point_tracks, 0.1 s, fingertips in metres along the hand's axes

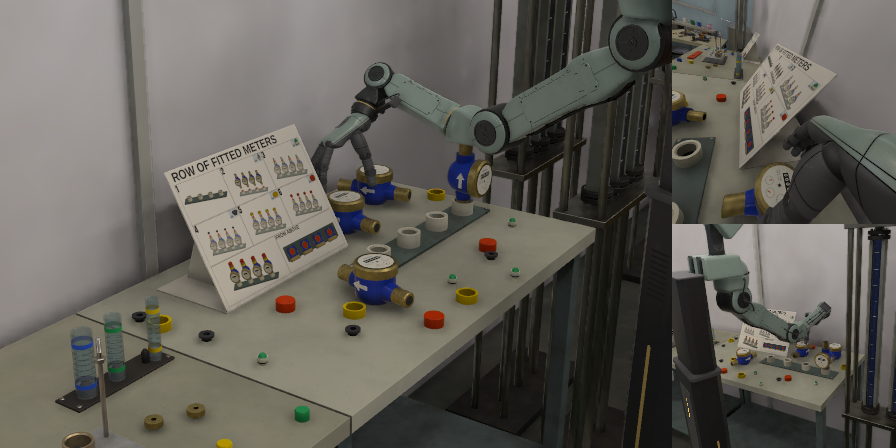R 24 -95 2488, 11 99 5, -94 12 -33, 104, tips 19 -5 149, 28 118 150, 5 117 150, -16 118 145. Base. Camera 941, 0 -93 -37
0: (339.8, 130.5, 2.482)
1: (370.3, 179.3, 2.508)
2: (320.2, 185.1, 2.468)
3 thumb: (0.019, -0.005, 0.149)
4 index: (0.028, 0.118, 0.150)
5 middle: (0.005, 0.117, 0.150)
6 ring: (-0.016, 0.118, 0.145)
base: (0.000, 0.000, 0.000)

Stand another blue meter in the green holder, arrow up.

0: (339.7, 135.3, 2.485)
1: (370.2, 184.0, 2.511)
2: (320.1, 189.8, 2.471)
4 index: (0.028, 0.117, 0.150)
